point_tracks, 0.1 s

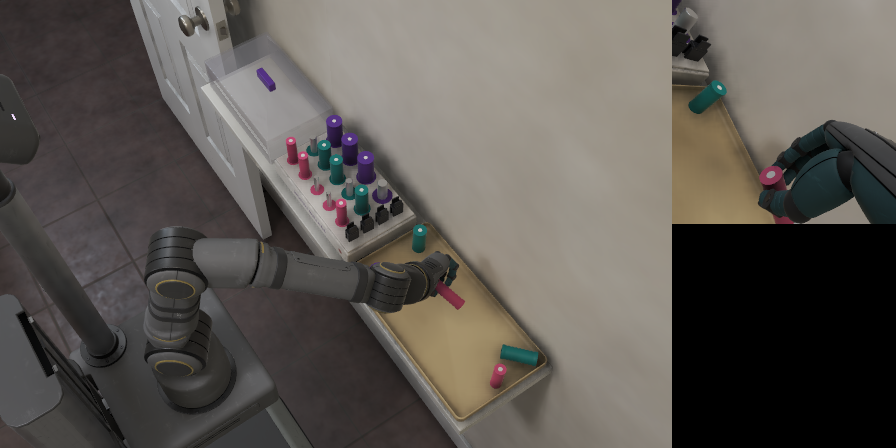R 182 107 1372, 26 50 82, 62 -74 26, 16, tips 13 24 104, 18 52 105, 3 52 105. Base. Camera 1347, -4 -55 -83
0: (427.0, 251.6, 1.273)
1: (432.1, 291.5, 1.368)
2: (443.9, 276.1, 1.377)
3: (0.013, 0.024, 0.104)
4: (0.018, 0.052, 0.105)
5: (0.003, 0.052, 0.105)
base: (0.000, 0.000, 0.000)

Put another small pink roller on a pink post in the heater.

0: (410.8, 224.2, 1.267)
1: (409.5, 254.2, 1.375)
2: (417.5, 246.2, 1.379)
3: (0.014, 0.037, 0.101)
4: (0.017, 0.041, 0.102)
5: (0.003, 0.050, 0.104)
